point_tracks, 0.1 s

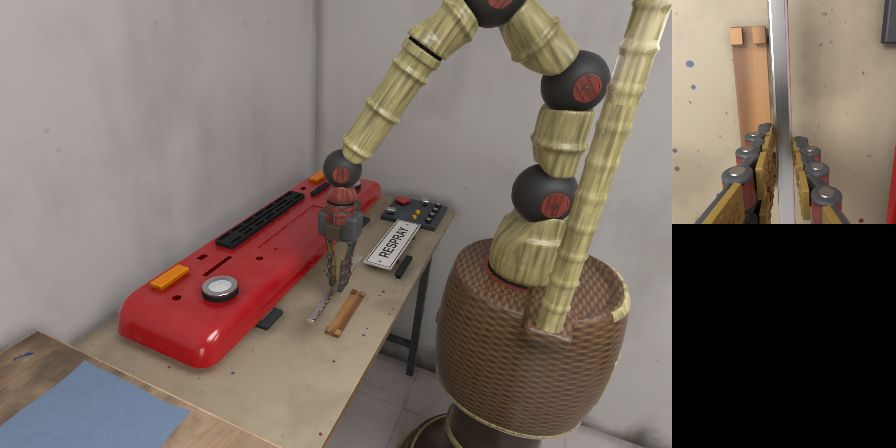R 5 132 1046, -3 89 45, -92 -20 33, 14. Base. Camera 1471, 3 -89 -46
0: (338.8, 234.0, 0.992)
1: (343.6, 280.2, 1.040)
2: (330.5, 276.7, 1.051)
base: (0.000, 0.000, 0.000)

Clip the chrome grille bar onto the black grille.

0: (326.5, 216.2, 1.011)
1: (329.3, 261.5, 1.062)
2: (321.8, 259.6, 1.069)
